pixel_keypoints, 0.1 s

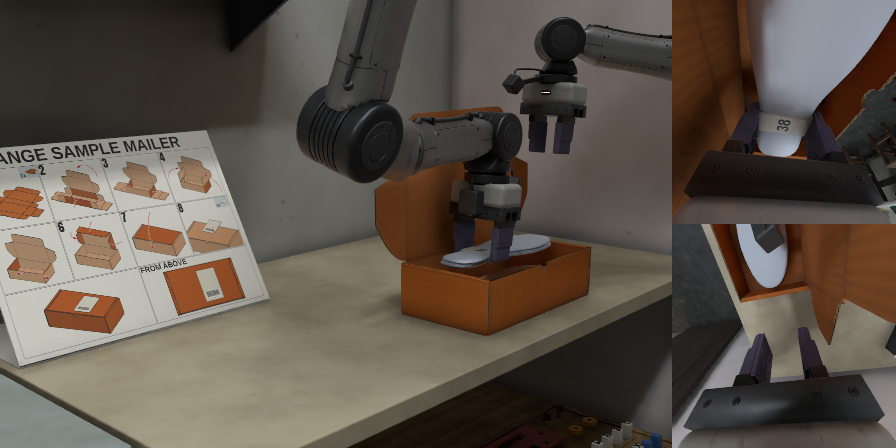R 358 -131 1456, -7 99 10, -72 -12 68, 35. L 222 39 1321, -5 99 13, 72 13 -68, 54. Base. Camera 1193, -1 -98 -20

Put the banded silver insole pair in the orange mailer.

R718275500 L649446504660568508628558500 B500500500
